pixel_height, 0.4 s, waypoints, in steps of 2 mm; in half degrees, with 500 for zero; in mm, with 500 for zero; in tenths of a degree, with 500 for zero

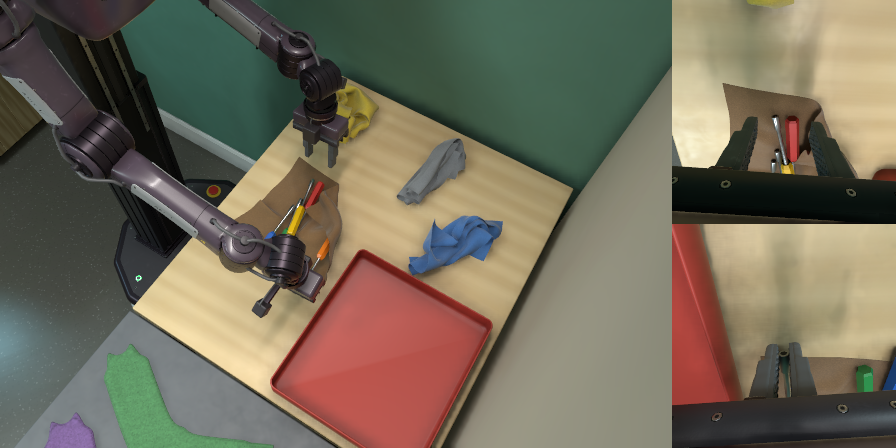R -50 1127 469, 9 99 13, -87 1 49, 9. L -12 1081 768, 0 99 -16, 84 -8 -53, 50. Base. Camera 1957, 2 88 48, 100 -2 0

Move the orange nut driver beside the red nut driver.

R301291414500500500491 L319155438 B500500500
